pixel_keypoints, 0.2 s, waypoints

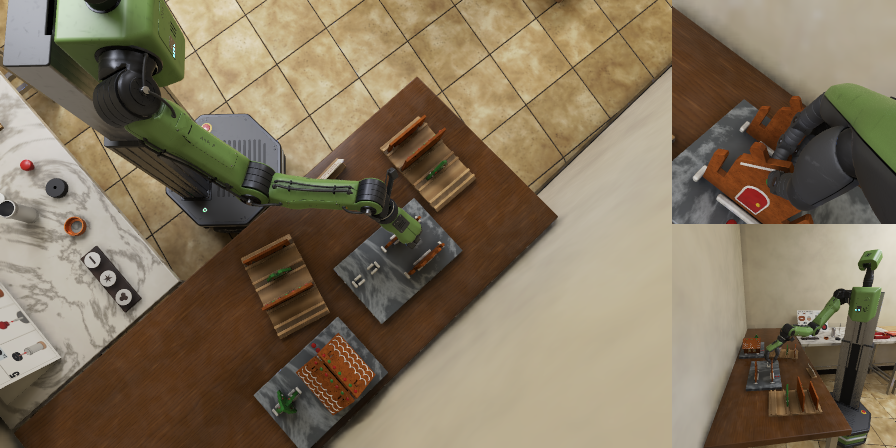R 186 10 1280, 7 11 99, 78 62 -13, 2, tips 18 42 122, 22 61 123, 5 58 121, -12 70 122. Base. Camera 1397, 0 -16 -99

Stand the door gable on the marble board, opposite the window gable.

R571498507565502506569507507t501514494i499493497m500494498r500501500 B500500500
